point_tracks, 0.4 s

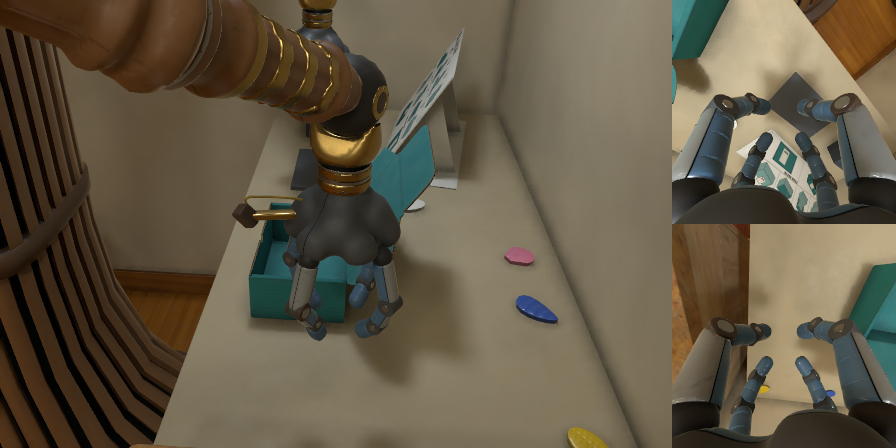R 3 109 779, -3 85 53, 62 -40 68, 58, tips 0 -38 179, 39 0 179, 0 39 179, -39 0 179. L -42 -239 1321, -3 85 53, -100 -7 7, 59, tips 0 39 179, 39 0 179, 0 -39 179, -39 0 179. Base. Camera 689, 3 -85 -53
0: (340.7, 228.9, 0.716)
1: (317.3, 325.8, 0.752)
2: (355.9, 295.1, 0.805)
3: (0.000, -0.038, 0.179)
4: (0.039, 0.000, 0.179)
5: (0.000, 0.039, 0.179)
6: (-0.039, 0.000, 0.179)
10: (316.0, 54.4, 1.257)
11: (296.9, 109.3, 1.324)
12: (333.9, 111.6, 1.318)
13: (0.000, 0.039, 0.179)
14: (0.039, 0.000, 0.179)
15: (0.000, -0.039, 0.179)
16: (-0.039, 0.000, 0.179)
base: (0.000, 0.000, 0.000)

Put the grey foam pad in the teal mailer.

0: (340.9, 254.1, 0.733)
1: (318.0, 347.4, 0.770)
2: (355.4, 316.2, 0.823)
4: (0.039, 0.000, 0.178)
6: (-0.038, 0.000, 0.179)
10: (316.1, 71.0, 1.275)
11: (297.4, 124.4, 1.341)
12: (333.7, 126.7, 1.336)
13: (0.000, 0.040, 0.179)
base: (0.001, 0.000, 0.000)
